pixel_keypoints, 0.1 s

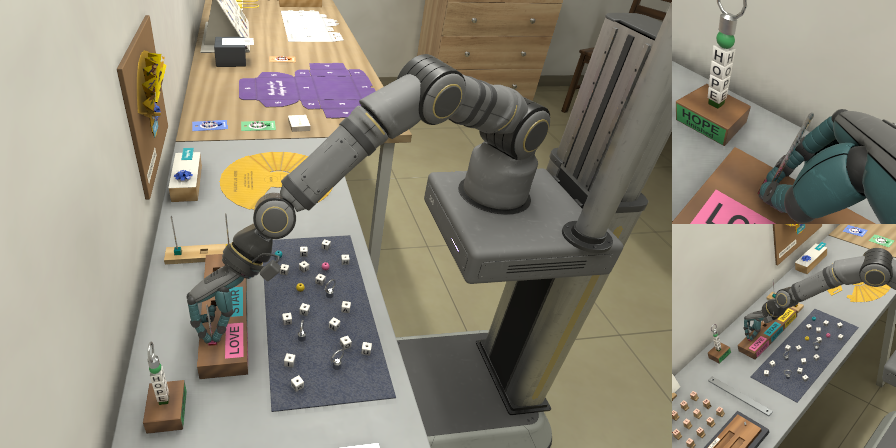R -197 176 784, 0 97 23, -99 4 -14, 0, tips 14 32 103, 15 45 104, 5 37 58. Camera 665, 5 -80 -60

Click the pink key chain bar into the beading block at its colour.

R370560501385667502369669501t500506498i501493497m500500498
